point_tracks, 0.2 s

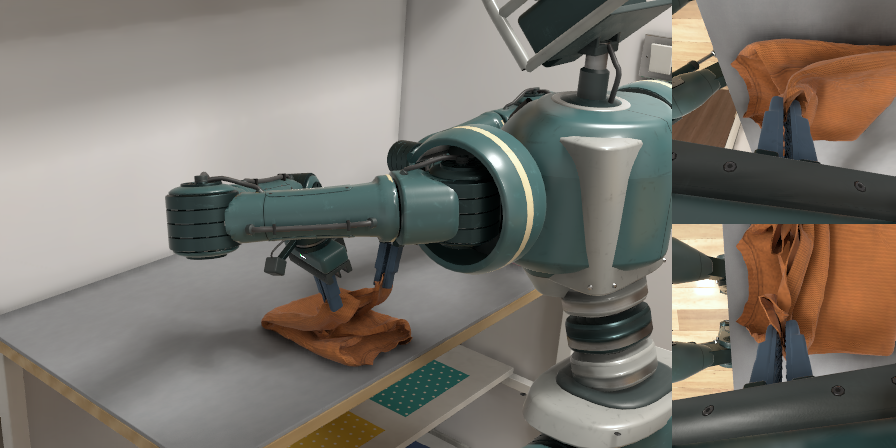R 81 95 1572, -21 98 6, -87 -22 45, 6. L -6 124 1493, 25 81 53, -58 -32 75, 4. Base. Camera 1545, 4 -93 -37
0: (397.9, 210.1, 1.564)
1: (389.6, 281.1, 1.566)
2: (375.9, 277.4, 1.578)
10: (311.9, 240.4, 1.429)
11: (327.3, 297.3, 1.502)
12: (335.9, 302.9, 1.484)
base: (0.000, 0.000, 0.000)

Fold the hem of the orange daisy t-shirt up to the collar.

0: (405.7, 223.7, 1.560)
1: (398.7, 295.2, 1.560)
2: (383.9, 291.3, 1.572)
10: (320.1, 255.6, 1.424)
11: (336.2, 312.5, 1.494)
12: (343.4, 317.7, 1.478)
